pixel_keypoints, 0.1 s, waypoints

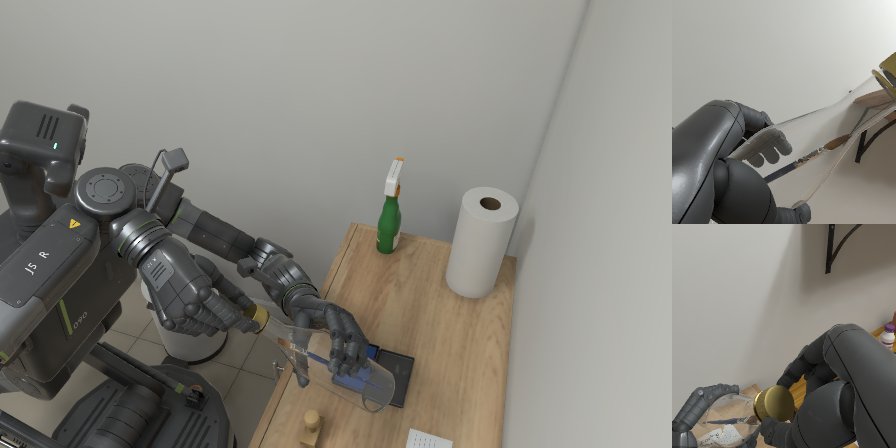R -109 113 617, 69 53 50, 28 44 -85, 16, tips 15 25 124, 15 67 125, 7 45 62, -10 43 56, -22 42 51. L -22 198 668, -2 75 -66, -72 44 53, 45, tips 15 -17 124, 21 -78 125, 4 -77 124, -13 -82 121, -28 -92 108. Camera 1666, 0 -74 -67

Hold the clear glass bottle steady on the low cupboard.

R330561503413621489410642514t501514497i502486496m500500500r500500500l500500500 L485604499469724493495707505t501465491i500518497m500509498r500503500l500501500
